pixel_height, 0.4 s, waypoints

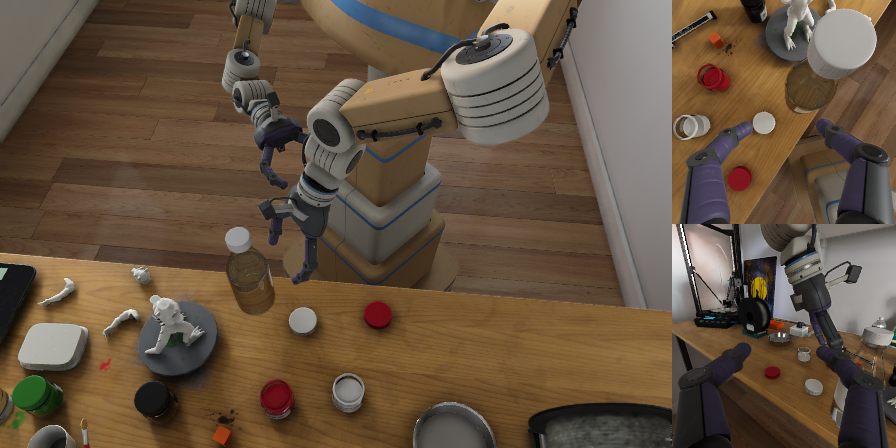R -59 663 578, 48 0 -88, -88 0 -48, 74, tips 0 -46 146, 0 45 147. L -89 712 429, -37 90 -22, -51 0 86, 72, tips 0 45 146, 0 -44 147. Camera 882, 0 82 57, 100 0 0

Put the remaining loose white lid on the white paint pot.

R304172219500500500501i500500500 L306304067500486500501t500499500i500501500
